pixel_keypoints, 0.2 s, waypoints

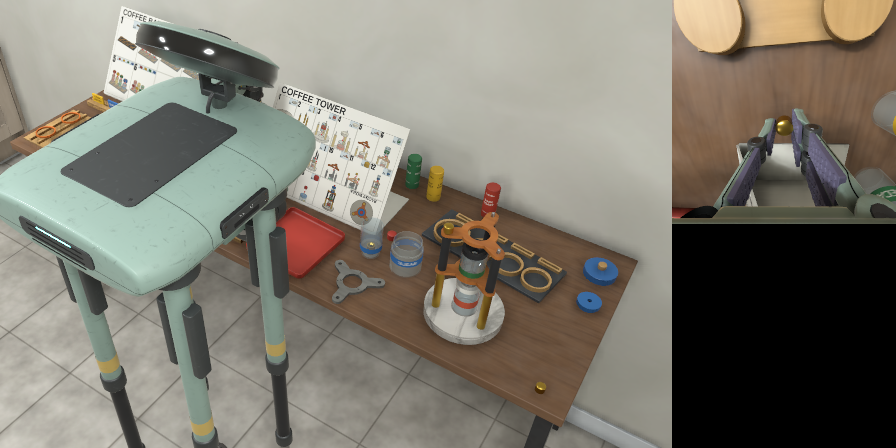R -245 -223 2061, -1 75 66, 55 -55 63, 20. Base. Camera 1253, 2 -75 -66

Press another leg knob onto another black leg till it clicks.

R415334497415389499420381495 B500500500
